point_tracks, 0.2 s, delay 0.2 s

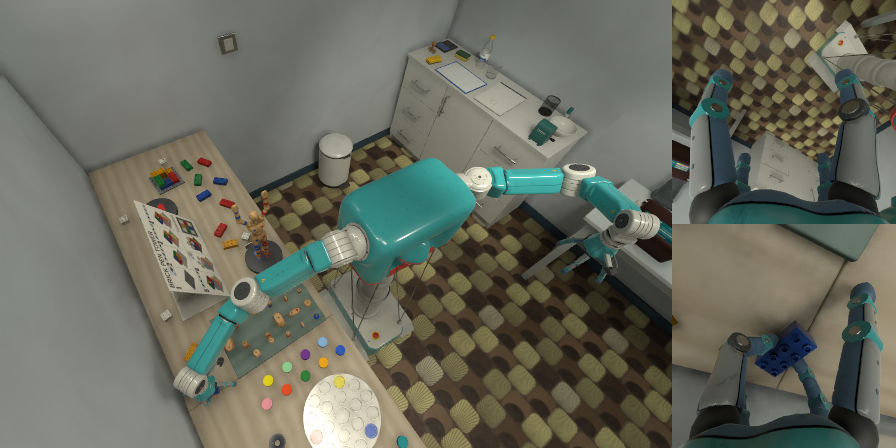R -438 572 1148, -7 54 84, 19 83 -52, 25, tips 0 -17 122, 85 0 117, 0 21 122, -83 0 119. L 762 115 1041, -7 54 84, -86 40 -33, 126, tips 0 73 123, 73 0 123, 0 -73 123, -73 0 123. Base. Camera 1321, 7 -54 -84
0: (198.5, 384.1, 1.047)
1: (208.2, 381.5, 1.159)
2: (208.2, 395.7, 1.136)
3: (0.000, -0.017, 0.122)
4: (0.085, 0.000, 0.117)
5: (0.000, 0.021, 0.122)
6: (-0.083, 0.000, 0.119)
10: (607.3, 240.9, 0.940)
11: (563.5, 270.2, 1.017)
12: (592.3, 250.0, 1.065)
13: (0.000, 0.073, 0.123)
14: (0.073, 0.000, 0.123)
15: (0.000, -0.073, 0.123)
16: (-0.073, 0.000, 0.123)
base: (0.000, 0.000, 0.000)

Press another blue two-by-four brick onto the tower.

0: (196.8, 382.6, 1.027)
1: (206.8, 382.4, 1.136)
2: (206.7, 392.2, 1.120)
3: (0.000, 0.007, 0.107)
4: (0.081, 0.000, 0.120)
5: (0.000, -0.013, 0.099)
6: (-0.080, 0.000, 0.120)
10: (607.3, 241.0, 0.940)
11: (563.5, 270.2, 1.017)
12: (592.3, 250.0, 1.065)
